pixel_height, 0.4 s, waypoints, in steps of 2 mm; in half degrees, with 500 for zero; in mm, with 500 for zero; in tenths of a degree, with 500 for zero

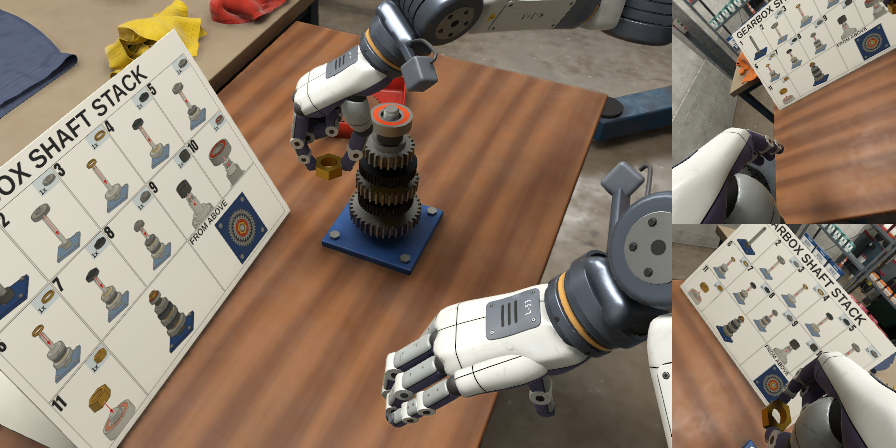R -7 517 656, -1 100 0, -100 -1 4, 13, tips 15 27 124, 16 66 125, 6 45 63, -10 42 56, -22 41 51. L 112 507 335, 0 100 0, 99 0 -16, 96, tips 15 12 123, 21 -106 124, 4 -106 125, -13 -107 122, -28 -104 102. Base. Camera 1435, 0 69 73, 100 0 0

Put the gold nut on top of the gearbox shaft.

R378096483500496499487t502519494i502481494m500500500r500500500l500500500 L471393464 B500500500
